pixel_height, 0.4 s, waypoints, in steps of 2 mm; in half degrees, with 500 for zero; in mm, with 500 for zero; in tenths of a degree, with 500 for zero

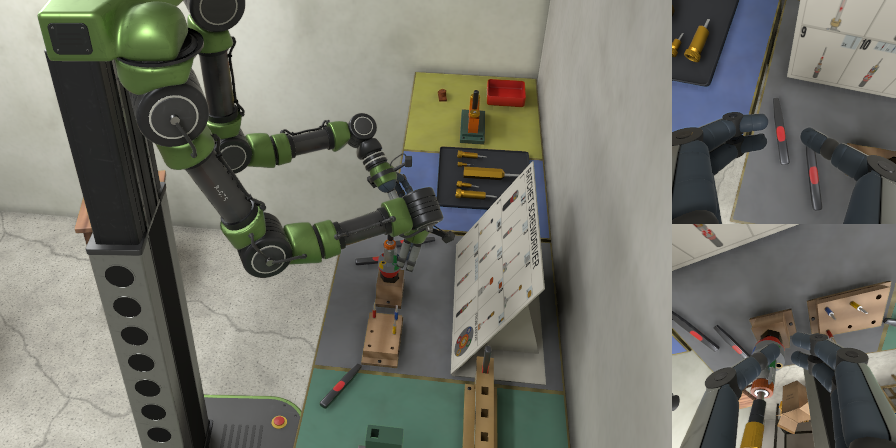R 148 1217 1396, -16 98 10, -31 4 -95, 12, tips 0 -13 146, 12 17 146, -12 15 146. L 169 1240 1635, 57 82 -2, -4 0 -100, 32, tips 0 25 130, 12 -24 131, -12 -24 131. Base. Camera 2223, -1 62 78, 100 2 0

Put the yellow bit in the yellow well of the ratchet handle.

R408259504500500500501t500497500i500500500m500502501 L408205492500500500501t500499500i500500500m500500500 B500500500
